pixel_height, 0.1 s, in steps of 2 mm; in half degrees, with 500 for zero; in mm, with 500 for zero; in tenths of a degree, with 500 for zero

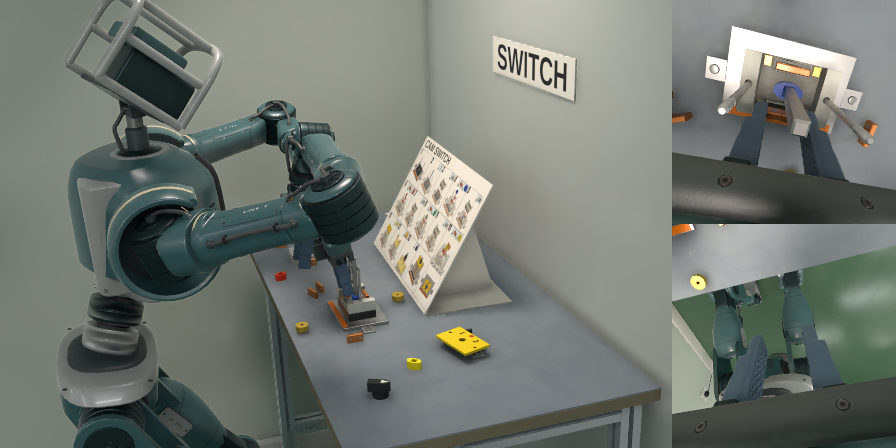R -98 563 1355, -16 99 -5, 25 -1 -97, 33. L -31 717 1562, 17 99 4, 26 0 -97, 30. Base. Camera 1586, -2 35 94, 100 7 0

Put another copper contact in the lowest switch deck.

R301256511 L344288431500500500471 B500500500
